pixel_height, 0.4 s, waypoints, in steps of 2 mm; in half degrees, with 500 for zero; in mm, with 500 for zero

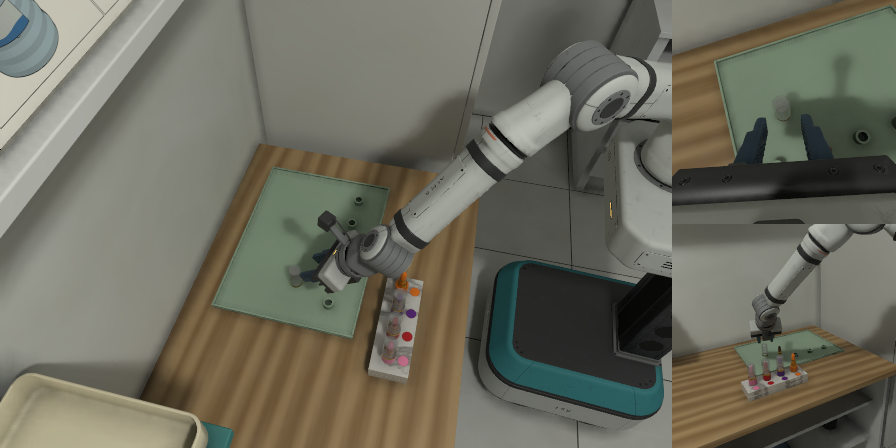R -55 857 531, -58 75 33, 49 0 87, 38. Camera 1713, -1 80 60, 100 1 0

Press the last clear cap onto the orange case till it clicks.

R298264424500509501500
